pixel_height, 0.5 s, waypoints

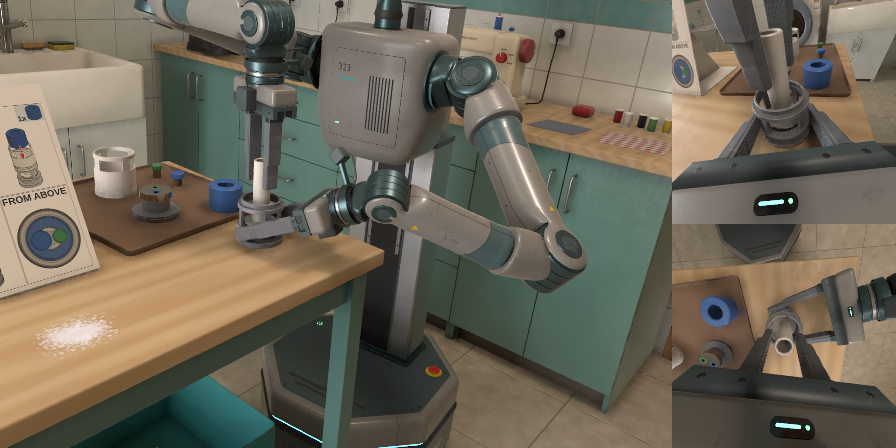R -102 354 1036, 0 100 0, 60 0 -80, 46. L -108 446 1040, -84 41 35, 38 0 92, 83. Base. Camera 473, 3 38 92, 100 -8 0

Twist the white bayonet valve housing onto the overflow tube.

R260152163500500500500 L256224026500500500490 B500500500
